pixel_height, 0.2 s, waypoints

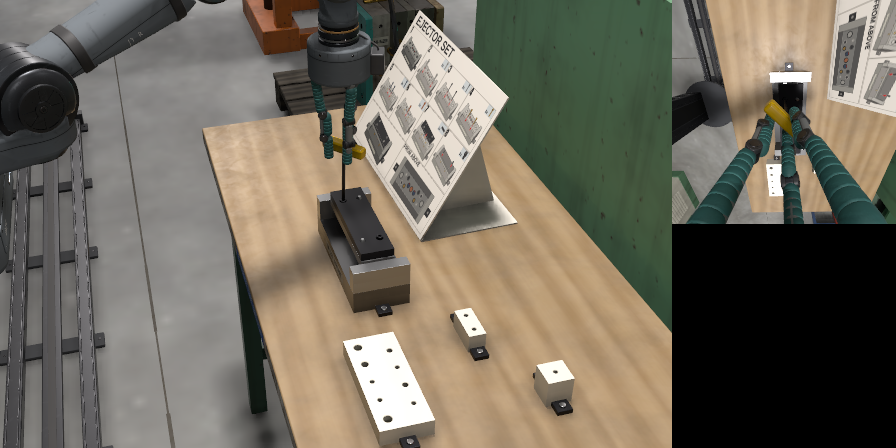R -9 764 1343, 0 100 0, 56 0 83, 27. Base. Camera 966, -1 56 83, 100 2 0

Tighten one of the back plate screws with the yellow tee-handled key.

R339149202499557500474 B500500500
